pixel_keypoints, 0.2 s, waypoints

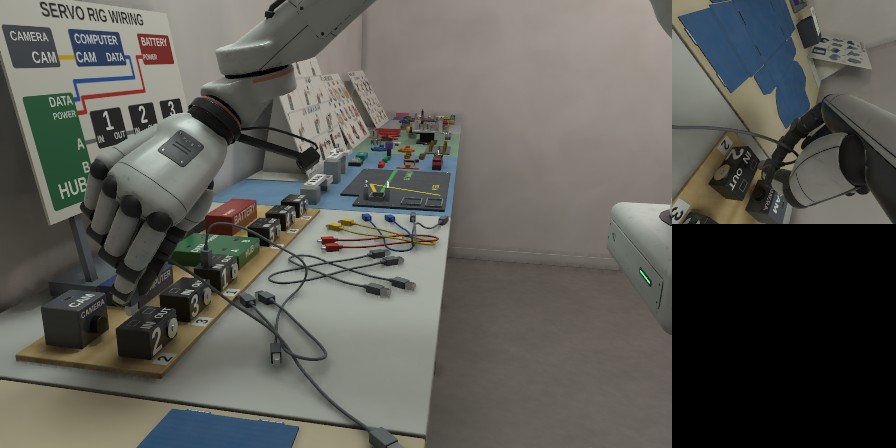R -237 63 667, -51 79 34, -21 27 -94, 0, tips 35 56 175, 31 87 178, 8 53 98, -14 52 85, -30 52 80. Base. Camera 344, 1 -96 -28

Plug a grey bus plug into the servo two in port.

R335457507296581501287592501t499514495i498486496m500500500r500499501l501500500 B500500500
